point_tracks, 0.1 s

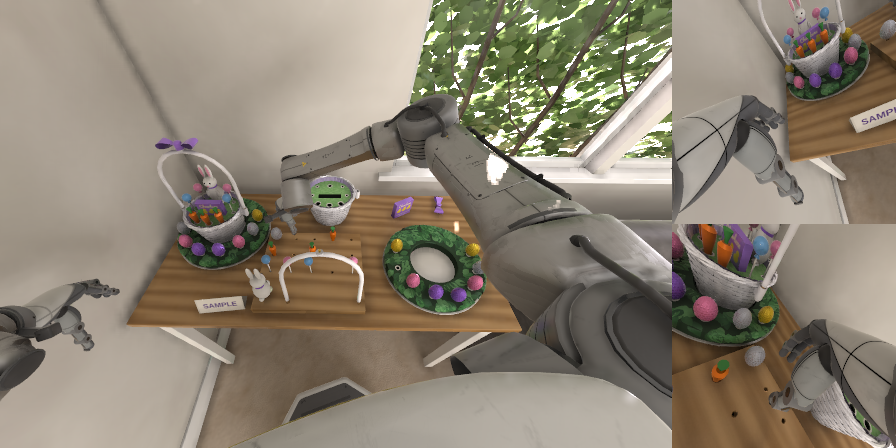R -166 1 795, 1 66 75, -49 -65 58, 60, tips 12 13 134, 26 89 135, 6 89 136, -11 43 71. L -542 213 525, -1 66 76, 30 72 -63, 104, tips 9 10 133, 25 -112 135, 6 -113 135, -11 -113 131. Base. Head -17 49. Camera 721, 0 -66 -75
0: (281.3, 197.8, 0.705)
1: (291.9, 231.1, 0.772)
2: (283.5, 216.2, 0.818)
3: (0.012, 0.013, 0.134)
4: (0.026, 0.089, 0.135)
5: (0.006, 0.089, 0.136)
6: (-0.011, 0.043, 0.071)
10: (51.3, 293.4, 0.434)
11: (89.8, 343.6, 0.486)
12: (108.7, 291.0, 0.563)
13: (0.009, 0.010, 0.133)
14: (0.025, -0.112, 0.135)
15: (0.006, -0.113, 0.135)
16: (-0.011, -0.113, 0.131)
base: (0.000, 0.000, 0.000)
head: (-0.298, 0.851)

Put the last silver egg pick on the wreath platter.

0: (268.9, 199.1, 0.717)
1: (279.8, 231.7, 0.785)
2: (272.9, 216.6, 0.831)
3: (0.013, 0.013, 0.134)
5: (0.006, 0.088, 0.135)
10: (51.4, 293.4, 0.434)
11: (90.0, 343.6, 0.486)
12: (108.8, 290.9, 0.563)
head: (-0.296, 0.851)
